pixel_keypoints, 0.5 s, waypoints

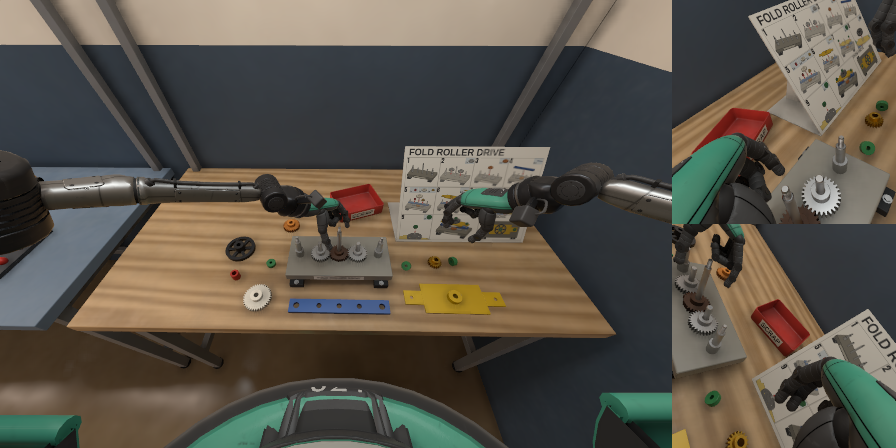R 296 13 533, 0 67 74, -57 -61 55, 46, tips 15 16 124, 24 77 126, 6 77 125, -10 40 66, -22 39 60. L 7 25 595, 35 77 53, -54 63 -56, 51, tips 15 0 124, 15 -87 125, 6 -43 74, -10 -41 66, -21 -39 59. Base. Head 0 47. Camera 604, 0 -66 -75

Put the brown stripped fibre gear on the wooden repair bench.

R647448500634519503612495496t500500500i500500500m500500500r500500500l500500500 L485480573497539578506522554t500484500i500512500m500500500l499500500 B500500500 E500499
